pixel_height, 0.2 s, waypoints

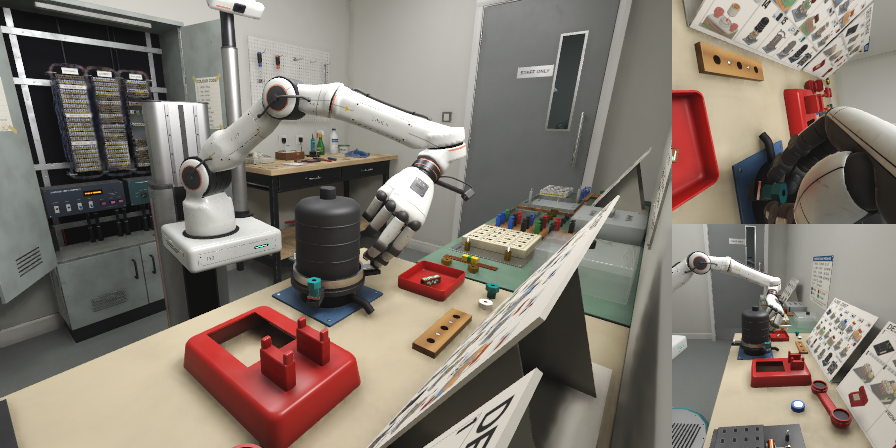R 89 274 702, -56 82 13, -22 1 -97, 19, tips 20 46 176, 35 87 179, 8 86 178, -14 58 84, -31 58 76. Base. Camera 361, 0 29 96, 100 -1 0

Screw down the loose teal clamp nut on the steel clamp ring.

R375251088500497501502t500498500i500501499m500502499r500500501l500500500 B500500500
